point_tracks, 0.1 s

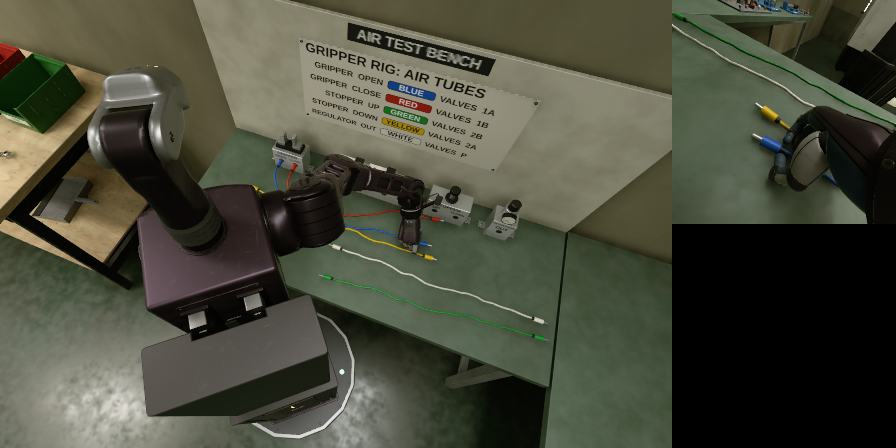R 259 64 1152, 34 46 82, -28 88 -38, 8, tips 15 25 90, 15 54 91, 5 37 62, -8 34 55, -18 33 50. Base. Camera 1046, 1 -46 -89
0: (410.3, 226.2, 1.053)
1: (417.8, 239.3, 1.157)
2: (416.1, 247.3, 1.146)
3: (0.015, 0.025, 0.090)
4: (0.015, 0.054, 0.091)
5: (0.005, 0.037, 0.062)
6: (-0.008, 0.034, 0.055)
7: (-0.018, 0.033, 0.050)
base: (0.000, 0.000, 0.000)

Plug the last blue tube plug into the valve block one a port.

0: (409.9, 226.6, 1.055)
1: (417.3, 240.2, 1.158)
2: (415.9, 246.5, 1.150)
3: (0.015, 0.029, 0.090)
4: (0.015, 0.050, 0.092)
7: (-0.017, 0.033, 0.049)
